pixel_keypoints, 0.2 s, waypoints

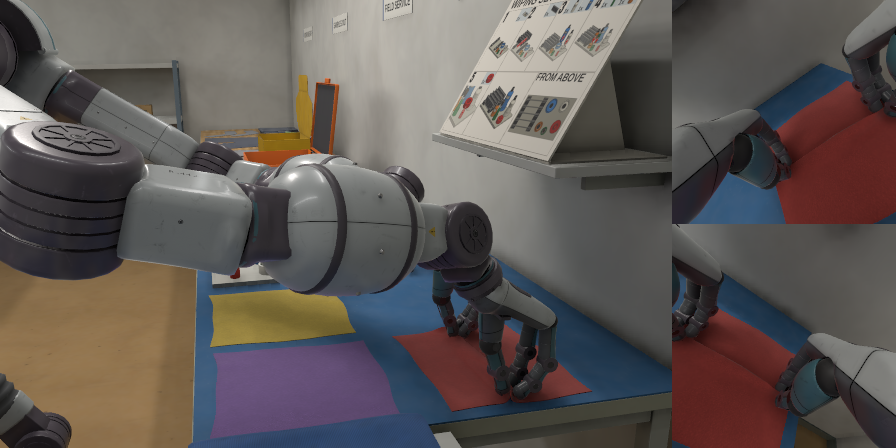R 248 221 871, -1 97 25, 98 -4 20, 0, tips 21 47 154, 30 67 156, 5 65 155. L 206 175 1057, -1 97 24, -98 3 -20, 0, tips 21 -54 153, 30 -69 153, 5 -64 154. Base. Camera 455, -2 -97 -25

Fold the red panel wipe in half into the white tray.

R681616500666736499679734499t501513496i500490497m500496498 L624553501614653501625652501t501493498i500501500m500502499 B500500500
